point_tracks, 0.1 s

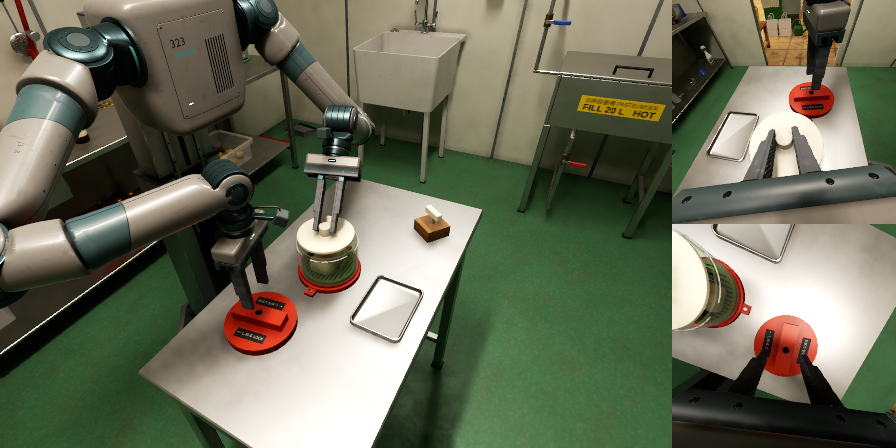R -167 137 803, 5 78 62, -27 61 -75, 60. L -26 7 897, -14 98 -12, -97 -11 22, 29. Camera 700, -5 -79 -62
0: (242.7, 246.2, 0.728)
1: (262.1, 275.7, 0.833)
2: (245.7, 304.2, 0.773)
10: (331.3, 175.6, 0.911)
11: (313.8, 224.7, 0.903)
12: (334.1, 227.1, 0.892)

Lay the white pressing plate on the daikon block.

0: (243.3, 259.8, 0.745)
1: (263.4, 287.8, 0.848)
2: (245.0, 315.8, 0.790)
10: (331.4, 175.6, 0.911)
11: (315.8, 224.9, 0.901)
12: (332.0, 226.9, 0.893)
